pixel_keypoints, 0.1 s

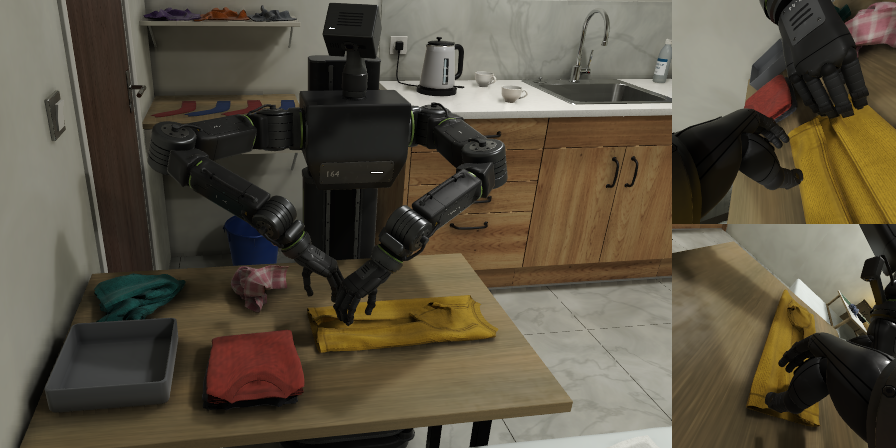R -30 146 1275, -3 91 42, 100 5 -5, 38, tips 13 15 104, 18 65 105, 3 66 105, -10 67 102, -23 68 92. L 41 176 1184, -2 91 42, 92 -14 35, 39, tips 13 -14 104, 18 -66 105, 4 -66 105, -11 -66 102, -23 -68 92. Base. Camera 1489, 2 -91 -42

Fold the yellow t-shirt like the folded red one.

R486532504473605501497605506t500499500i500500500m500499500r500499500l500500500 L502564500514641496488646503t500501500i500501500m500501500r500501500l500501500 B500500500
